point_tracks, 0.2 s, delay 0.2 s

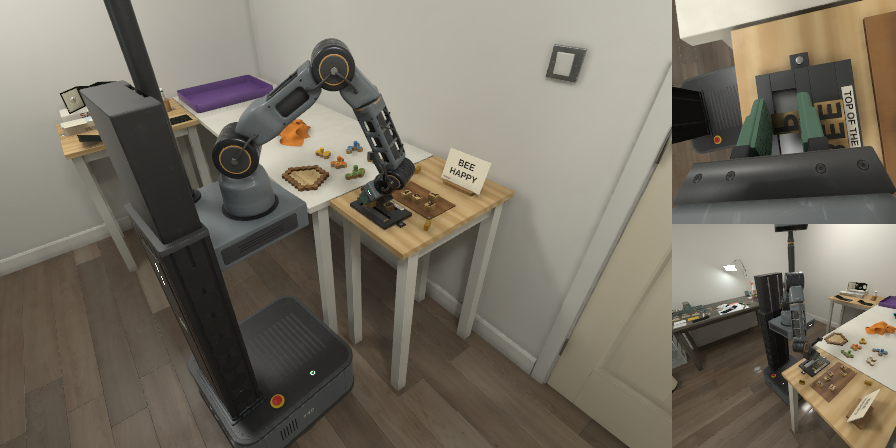R 106 -88 1200, -36 27 89, 81 -38 44, 29. Base. Camera 702, -5 -80 -59
0: (386.0, 181.6, 1.093)
1: (362.1, 198.2, 1.189)
2: (373.9, 193.0, 1.211)
base: (0.000, 0.000, 0.000)

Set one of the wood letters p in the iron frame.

0: (385.8, 185.9, 1.101)
1: (365.6, 200.5, 1.204)
2: (370.4, 198.3, 1.213)
